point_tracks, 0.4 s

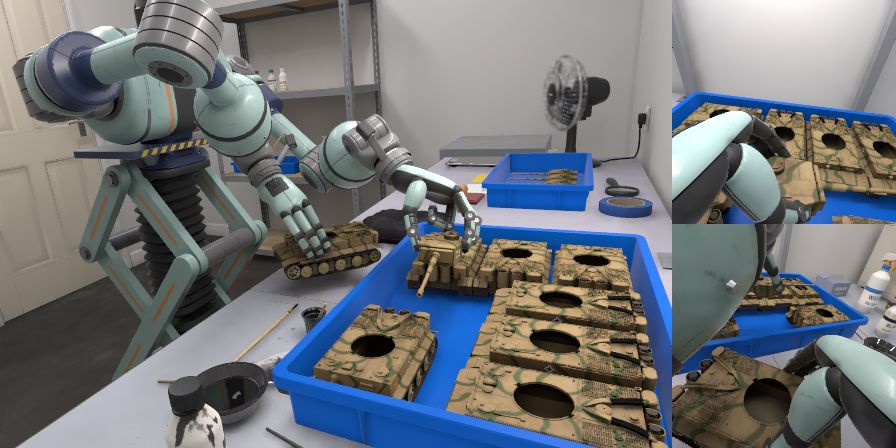R -41 26 865, 42 82 39, 35 25 -90, 88, tips 15 -5 125, 21 99 126, 4 98 126, -13 99 122. L 153 28 673, 0 94 -35, -99 5 11, 52, tips 20 -14 124, 23 -80 125, 5 -81 125, -10 -43 56. Camera 366, -8 -95 -29
0: (283.5, 182.5, 0.818)
1: (304.8, 229.6, 0.914)
2: (322.6, 245.5, 0.816)
3: (0.015, -0.005, 0.125)
4: (0.021, 0.099, 0.126)
5: (0.004, 0.098, 0.126)
6: (-0.013, 0.099, 0.122)
10: (433.2, 168.6, 0.715)
11: (415.0, 243.0, 0.677)
12: (464.9, 240.9, 0.669)
13: (0.020, -0.014, 0.124)
14: (0.023, -0.080, 0.125)
15: (0.005, -0.081, 0.125)
16: (-0.010, -0.043, 0.056)

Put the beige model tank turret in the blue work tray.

0: (283.5, 182.3, 0.818)
1: (305.9, 230.4, 0.907)
2: (321.2, 244.0, 0.823)
3: (0.017, 0.037, 0.125)
4: (0.020, 0.072, 0.128)
5: (0.004, 0.084, 0.125)
6: (-0.013, 0.095, 0.123)
10: (434.8, 179.7, 0.702)
11: (426.9, 256.3, 0.658)
12: (466.6, 253.3, 0.657)
13: (0.018, -0.055, 0.111)
14: (0.022, -0.059, 0.121)
15: (0.005, -0.059, 0.118)
